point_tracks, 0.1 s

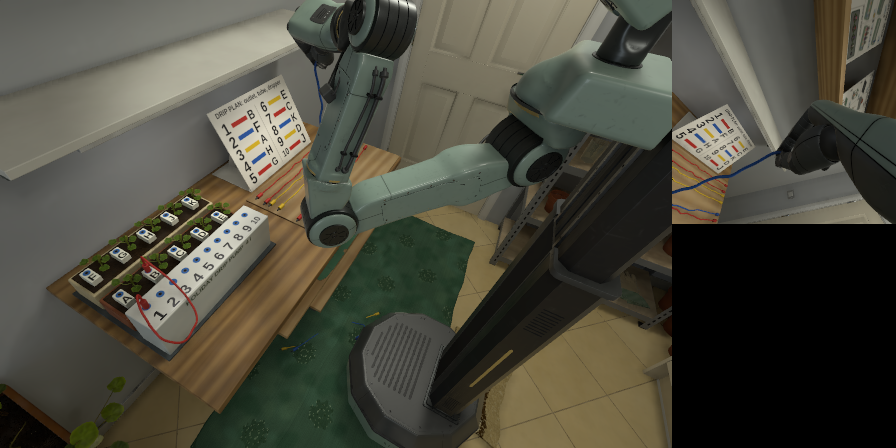R -35 -326 647, 5 -2 100, -74 -67 2, 0, tips 17 50 149, 22 62 150, 8 54 76, -13 51 68. Base. Camera 1613, 9 -69 -72
0: (310.0, 23.4, 0.527)
1: (321.3, 62.5, 0.646)
2: (313.9, 55.9, 0.647)
3: (0.017, 0.050, 0.149)
4: (0.022, 0.062, 0.150)
5: (0.008, 0.054, 0.076)
6: (-0.013, 0.051, 0.068)
base: (0.000, 0.000, 0.000)

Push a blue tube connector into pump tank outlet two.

0: (308.7, 23.6, 0.528)
1: (320.3, 62.4, 0.647)
2: (312.9, 55.7, 0.648)
3: (0.021, 0.067, 0.143)
4: (0.025, 0.046, 0.144)
5: (0.008, 0.054, 0.075)
6: (-0.013, 0.051, 0.067)
